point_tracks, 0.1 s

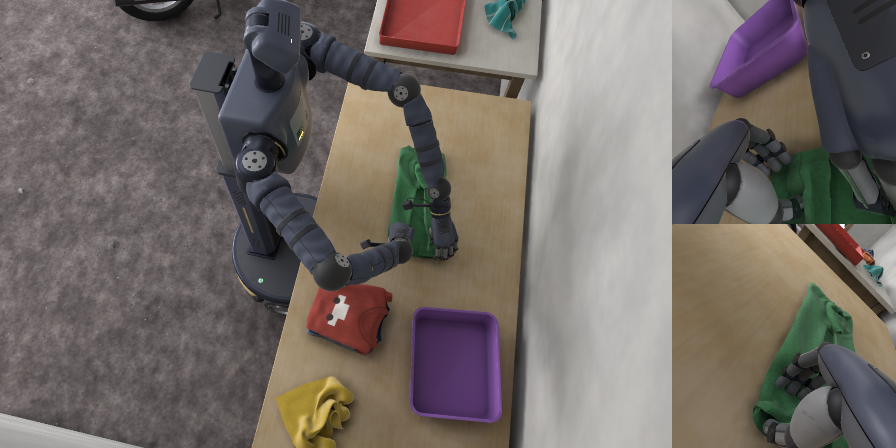R 191 62 1740, 4 41 91, 15 -90 40, 36, tips 15 21 125, 21 72 125, 4 72 125, -13 73 122, -28 74 110. L 324 81 1724, 4 49 87, -20 -85 48, 36, tips 15 -21 125, 21 -73 125, 4 -72 125, -12 -73 122, -28 -75 110. Base. Camera 2382, -2 -45 -89
0: (395.8, 227.0, 1.630)
1: (392.5, 249.7, 1.728)
2: (394.3, 234.1, 1.751)
3: (0.015, 0.021, 0.125)
4: (0.021, 0.072, 0.125)
5: (0.004, 0.072, 0.125)
6: (-0.013, 0.073, 0.122)
7: (-0.028, 0.074, 0.110)
10: (439.9, 230.4, 1.620)
11: (432.4, 240.4, 1.738)
12: (437.4, 255.6, 1.711)
13: (0.015, -0.021, 0.125)
14: (0.021, -0.073, 0.125)
15: (0.004, -0.072, 0.125)
16: (-0.012, -0.073, 0.122)
17: (-0.028, -0.075, 0.110)
base: (0.000, 0.000, 0.000)

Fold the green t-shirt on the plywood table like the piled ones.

0: (396.1, 227.5, 1.633)
1: (392.7, 248.8, 1.733)
2: (394.2, 235.8, 1.752)
3: (0.015, 0.027, 0.125)
4: (0.021, 0.067, 0.125)
5: (0.004, 0.068, 0.125)
6: (-0.013, 0.068, 0.122)
7: (-0.028, 0.070, 0.110)
10: (439.5, 230.7, 1.625)
11: (432.3, 241.9, 1.741)
12: (436.5, 254.7, 1.718)
13: (0.015, -0.026, 0.125)
14: (0.021, -0.069, 0.125)
15: (0.004, -0.067, 0.125)
16: (-0.012, -0.068, 0.122)
17: (-0.028, -0.071, 0.110)
